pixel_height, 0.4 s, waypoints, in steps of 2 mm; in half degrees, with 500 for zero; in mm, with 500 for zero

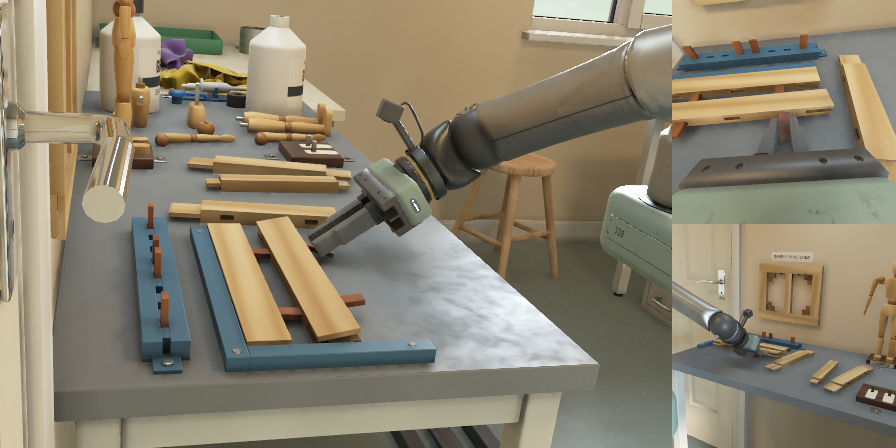R 14 319 885, -79 58 -21, -26 0 97, 15. Camera 1121, 3 32 95, 100 -9 0

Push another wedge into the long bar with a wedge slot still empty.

R314239401499500502485
